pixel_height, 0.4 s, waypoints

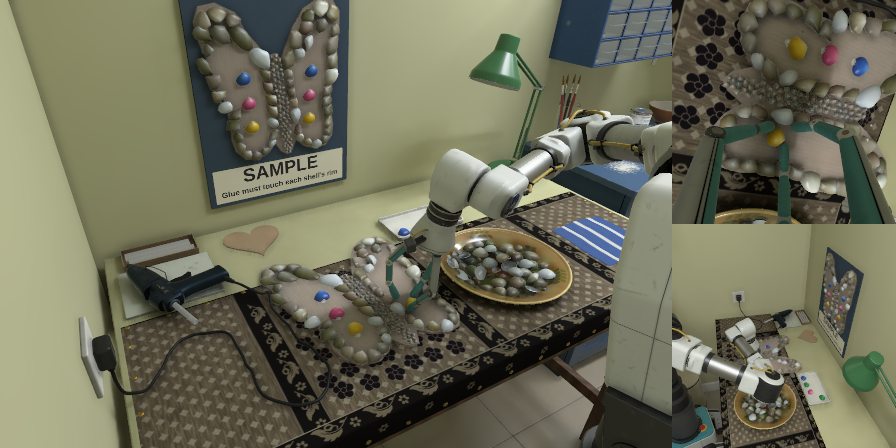R 148 625 737, -22 97 5, -26 -11 96, 32, tips 0 -23 200, 18 10 199, -21 12 200. Base. Camera 645, 0 52 85, 100 0 0

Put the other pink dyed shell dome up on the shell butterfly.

R406297020500500500507t500497500i504502500m498502500 B500500500
